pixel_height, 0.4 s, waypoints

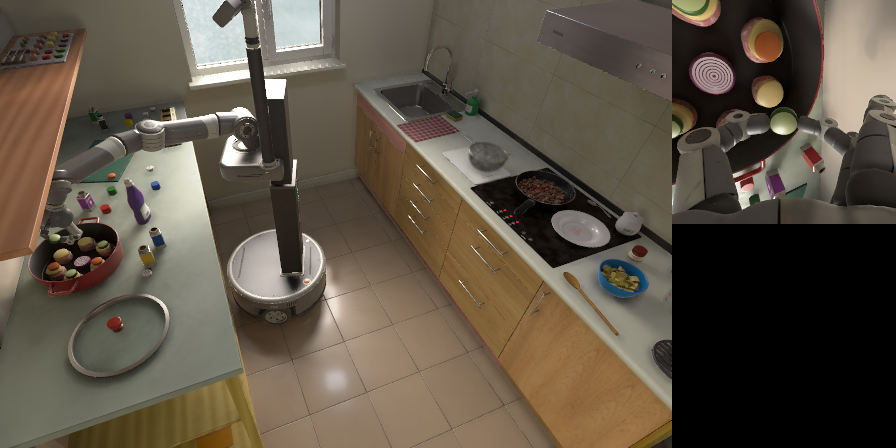R -1023 1015 996, -43 90 -2, -90 -43 -10, 32, tips 0 -29 158, 30 114 166, 0 27 160, -30 105 171. Base. Camera 1122, 0 68 73, 100 0 0

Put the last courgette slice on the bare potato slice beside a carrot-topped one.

R053240102498499493485t500502499i500501499m500496499r500500500 B500500500
